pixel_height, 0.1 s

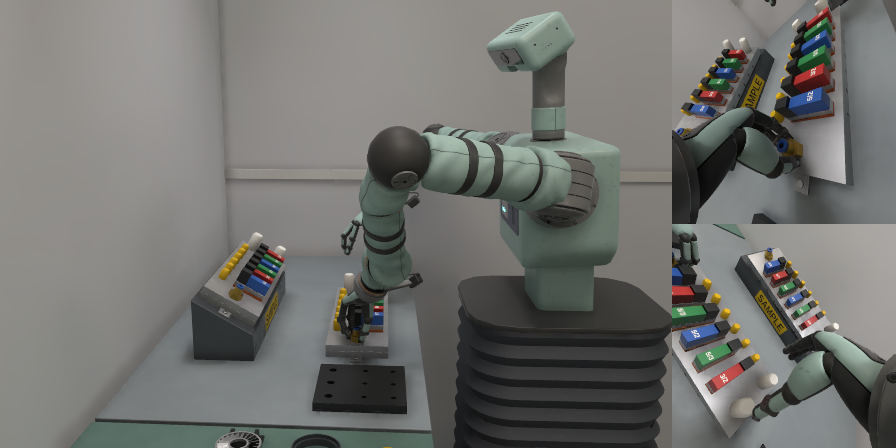R 71 411 1519, 0 100 0, -98 0 -19, 79, tips 12 -6 104, 17 85 105, 3 85 106. L 40 510 1228, 0 100 0, 63 0 -78, 17, tips 12 -25 104, 19 -56 105, 3 -53 104. Base. Camera 549, 0 22 97, 100 0 0

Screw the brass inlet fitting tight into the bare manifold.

R365248138500500500499t500500500i500500500m500500500 L355333040500549500485t503483494i498513496m501504499 B500500500
